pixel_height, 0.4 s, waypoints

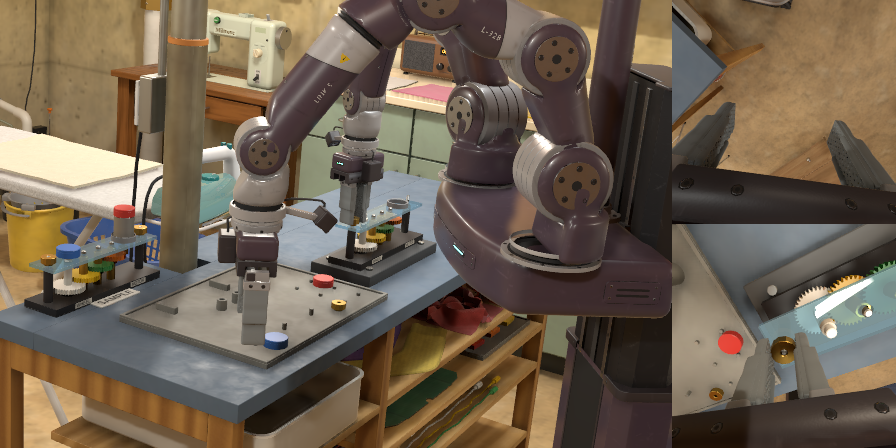R 82 593 2028, 0 100 -1, 70 1 71, 24. L -64 532 1323, 0 100 0, 13 0 -99, 94. Base. Camera 712, 2 29 96, 100 -8 0

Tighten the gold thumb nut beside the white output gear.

R353215119500500500511 L250318180500500500500 B500500500
